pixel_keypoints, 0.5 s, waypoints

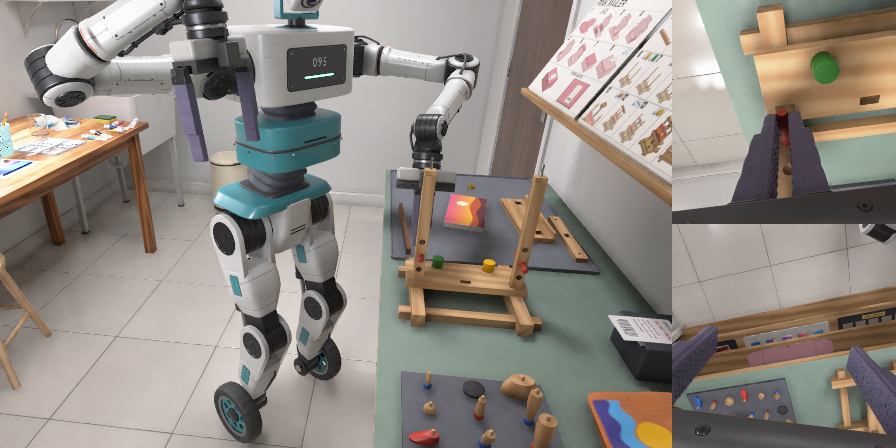R -182 -136 793, 10 92 38, 45 -38 81, 128. L 195 39 1086, -7 99 10, 99 8 -8, 11. Base. Camera 1379, 3 -90 -44

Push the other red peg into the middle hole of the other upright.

R378268500 L587449493592528492573525493 B500500500
